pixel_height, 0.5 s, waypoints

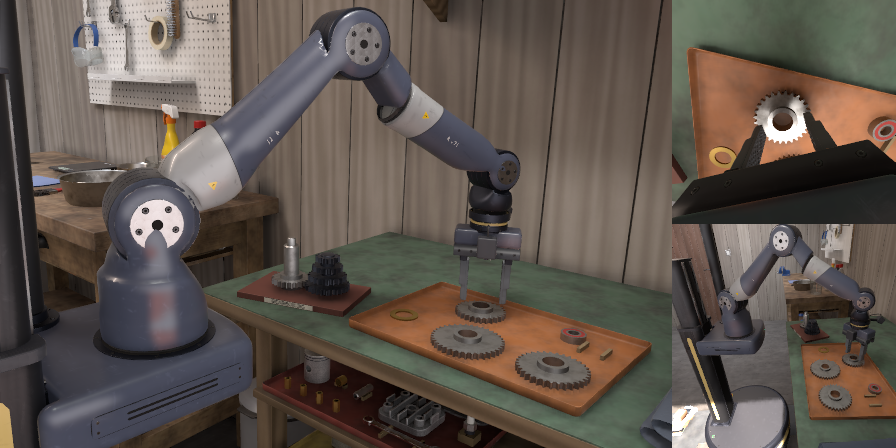R 269 379 1035, 0 100 0, 97 0 -25, 56. Base. Camera 422, 1 24 97, 100 -2 0

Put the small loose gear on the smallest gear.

R481296037500501500500 B500500500
